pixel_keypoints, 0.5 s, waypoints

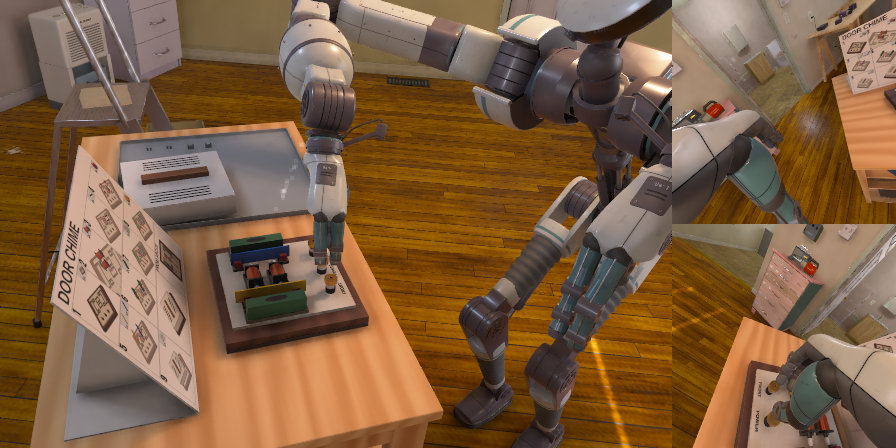R -13 43 1028, -5 82 57, -8 57 -82, 26, tips 21 34 153, 34 81 155, 9 81 154. L 305 89 664, -5 82 57, 72 -37 59, 119, tips 22 14 152, 30 -130 154, 6 -130 154. Base. Camera 732, 5 -82 -57

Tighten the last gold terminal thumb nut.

R486427528477499524492521528t500500500i500501500m500500500 L792484499 B500500500
